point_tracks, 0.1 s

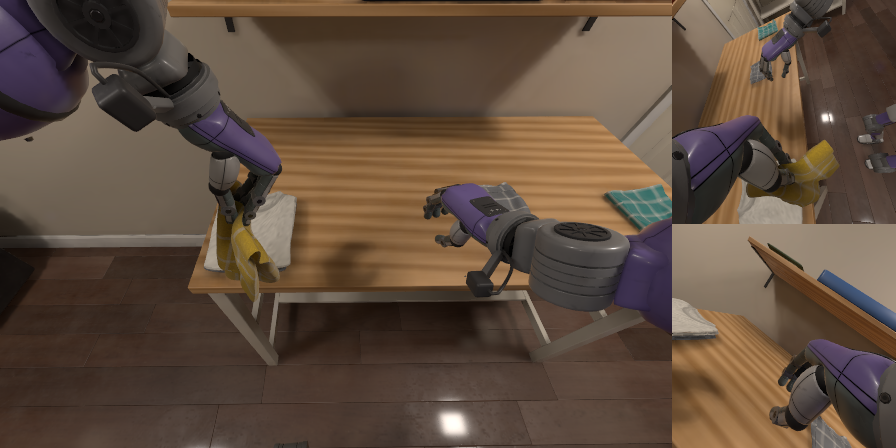R 176 3 483, -10 30 95, -24 -93 27, 30, tips 15 24 124, 21 69 125, 4 69 125, -12 70 122. L -124 -14 355, -33 72 62, -82 11 -56, 0, tips 16 -39 125, 22 -53 126, 2 -48 125, -12 -47 122. Base. Head 0 52. Camera 1318, 0 -62 -78
0: (475.4, 198.5, 0.369)
1: (440.3, 238.2, 0.476)
2: (430.6, 211.4, 0.490)
3: (0.015, 0.024, 0.124)
4: (0.021, 0.069, 0.125)
5: (0.004, 0.069, 0.125)
6: (-0.012, 0.070, 0.122)
10: (251.8, 125.1, 0.281)
11: (230.2, 213.0, 0.349)
12: (246.1, 211.7, 0.360)
13: (0.016, -0.039, 0.125)
14: (0.022, -0.053, 0.126)
15: (0.002, -0.048, 0.125)
16: (-0.012, -0.047, 0.122)
base: (0.000, 0.000, 0.000)
head: (0.001, 0.899)

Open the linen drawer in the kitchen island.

0: (475.1, 197.4, 0.372)
1: (440.3, 237.2, 0.479)
2: (430.6, 210.4, 0.492)
3: (0.015, 0.023, 0.124)
5: (0.004, 0.070, 0.125)
10: (254.0, 124.2, 0.284)
11: (232.0, 211.7, 0.352)
12: (247.7, 210.4, 0.363)
13: (0.018, -0.069, 0.110)
14: (0.019, -0.032, 0.117)
15: (0.005, -0.040, 0.120)
base: (-0.016, 0.006, 0.000)
head: (0.000, 0.899)
